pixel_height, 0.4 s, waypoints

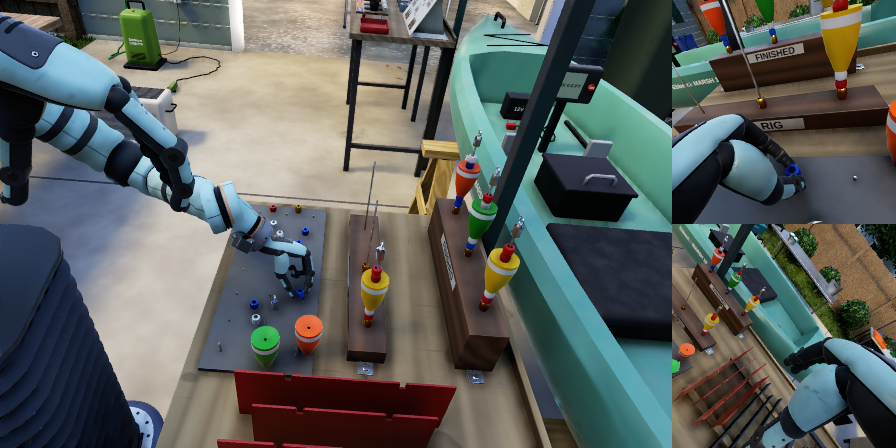R -141 170 231, 0 100 0, 99 0 14, 81, tips 13 -10 103, 18 89 104, 3 90 105. L -23 591 530, 23 86 -44, -88 0 -47, 4, tips 13 -28 104, 13 -51 105, 6 -37 58. Base. Camera 616, 5 63 77, 100 -7 0

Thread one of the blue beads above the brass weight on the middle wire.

R098189446 L315254101500500500496t500495499i500503499m500500499 B500500500
